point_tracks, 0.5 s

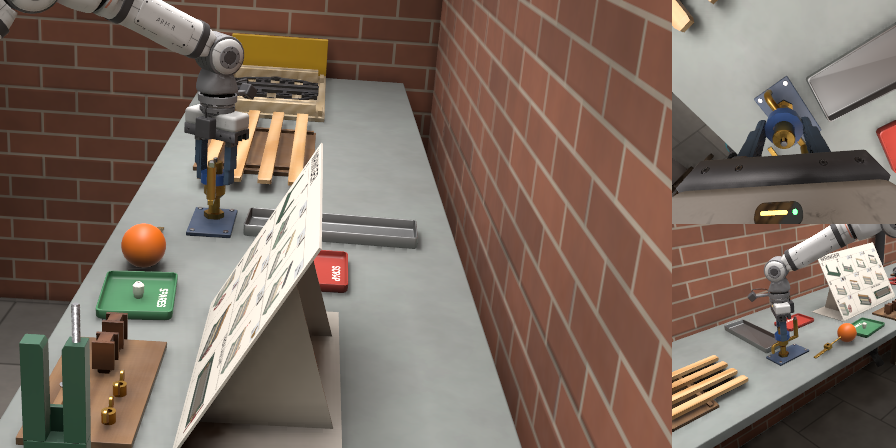R -222 -91 1854, -7 94 34, 87 22 -44, 49. Camera 636, 7 -94 -33
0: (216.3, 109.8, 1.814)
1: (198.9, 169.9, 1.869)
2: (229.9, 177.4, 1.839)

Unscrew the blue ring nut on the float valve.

0: (216.0, 108.2, 1.812)
1: (200.0, 174.1, 1.836)
2: (228.4, 170.3, 1.869)
